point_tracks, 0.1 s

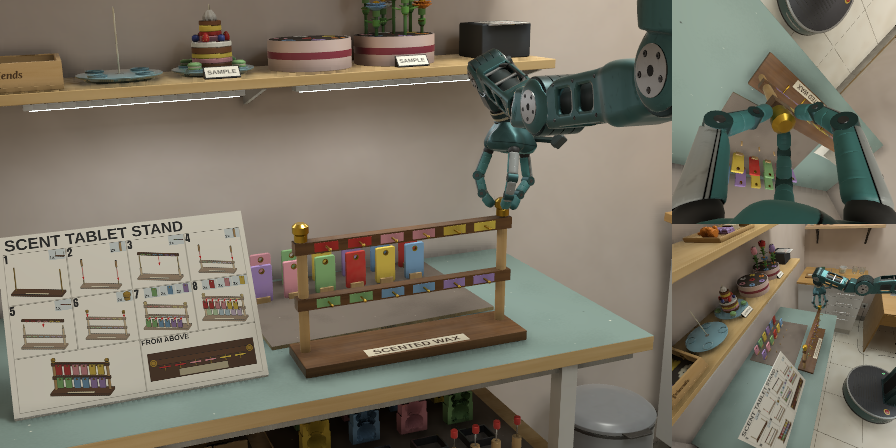R 313 -43 1577, -11 99 4, -85 -8 -52, 31, tips 0 -25 152, 20 12 152, -21 12 152. Base. Camera 667, -3 -96 -28
0: (509.7, 136.0, 1.573)
1: (512.3, 201.0, 1.590)
2: (491.9, 198.5, 1.564)
3: (0.000, -0.025, 0.152)
4: (0.020, 0.012, 0.152)
5: (-0.021, 0.012, 0.152)
base: (0.000, 0.000, 0.000)

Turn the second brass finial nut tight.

0: (501.0, 135.8, 1.577)
1: (507.0, 200.1, 1.599)
2: (496.4, 199.7, 1.555)
3: (0.000, -0.024, 0.152)
4: (0.021, 0.012, 0.152)
